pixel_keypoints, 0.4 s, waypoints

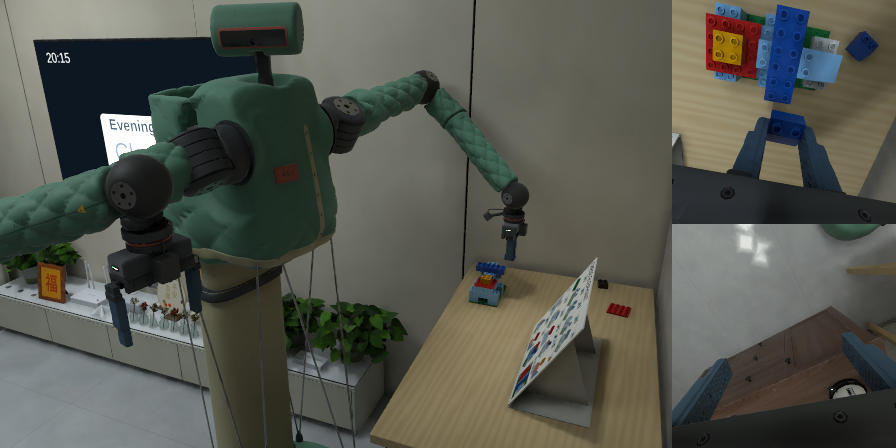R -260 143 868, 4 93 36, 65 -29 70, 110. L 593 102 1970, 4 93 36, 49 -33 80, 30. Base. Camera 970, -4 -93 -35

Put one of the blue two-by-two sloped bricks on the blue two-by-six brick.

R315532499288670499363617499 L665502506664547503662553507 B500500500
